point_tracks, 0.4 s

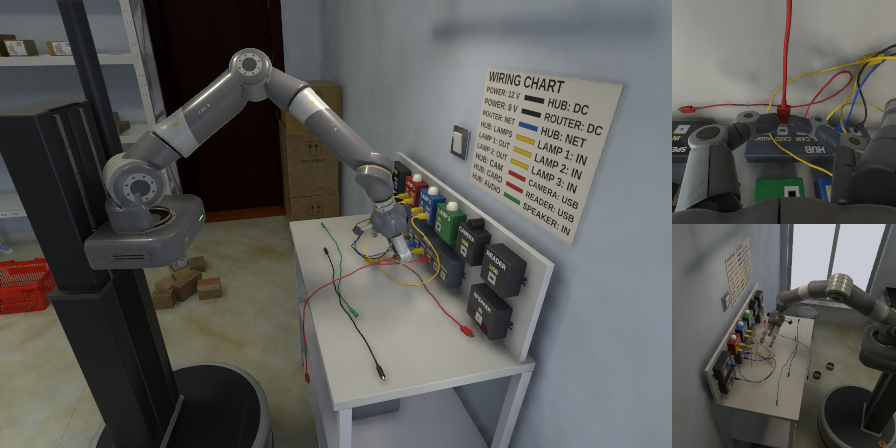R 183 90 1069, 31 79 53, -24 -48 85, 9, tips 0 -18 158, 30 126 156, 0 15 160, -30 124 157. Camera 671, -1 -89 -45
0: (388.5, 221.1, 1.006)
1: (400.2, 256.8, 1.057)
2: (396.3, 251.3, 1.082)
3: (0.000, -0.018, 0.158)
4: (0.030, 0.126, 0.156)
5: (0.000, 0.015, 0.160)
6: (-0.030, 0.124, 0.157)

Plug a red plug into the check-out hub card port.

0: (367.9, 204.9, 0.936)
1: (385.1, 240.0, 0.995)
2: (382.0, 236.3, 1.011)
3: (0.000, -0.011, 0.154)
5: (0.000, 0.005, 0.154)
